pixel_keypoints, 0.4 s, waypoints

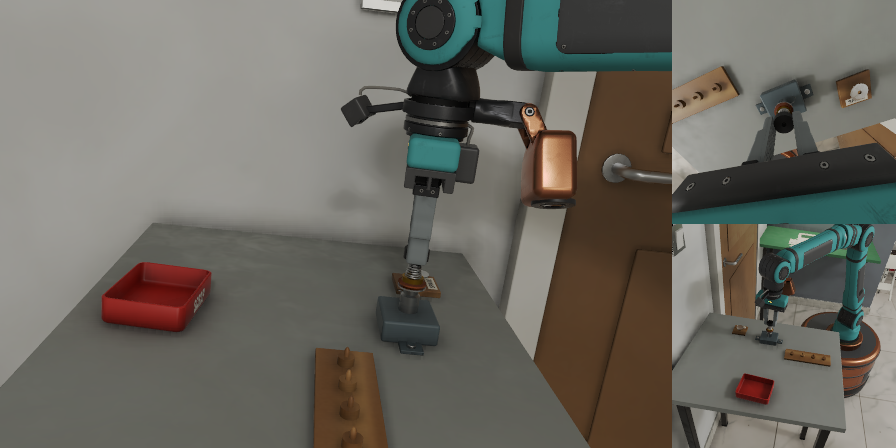R 86 25 666, -11 96 27, 13 -26 96, 24. Camera 293, 11 -96 -27

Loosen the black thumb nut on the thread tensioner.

R597365499588537523572530477
